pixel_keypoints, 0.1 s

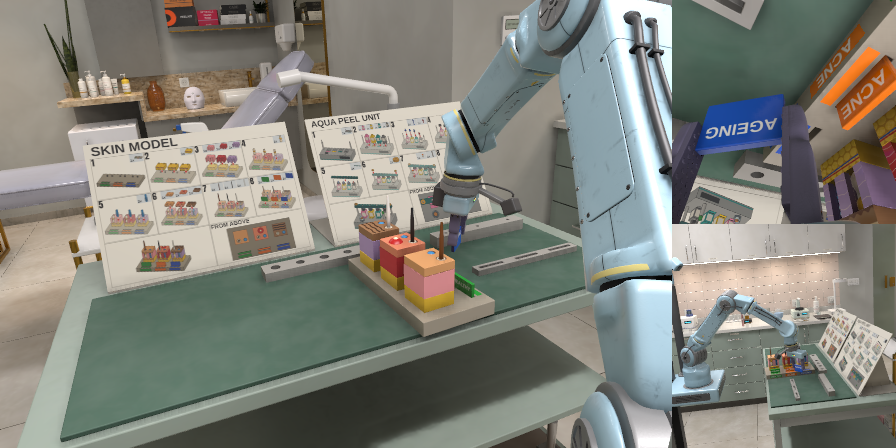R 212 25 852, -3 92 39, -45 34 -83, 49. Camera 409, -7 -94 -34

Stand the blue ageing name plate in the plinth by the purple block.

R611423511600509505603528506
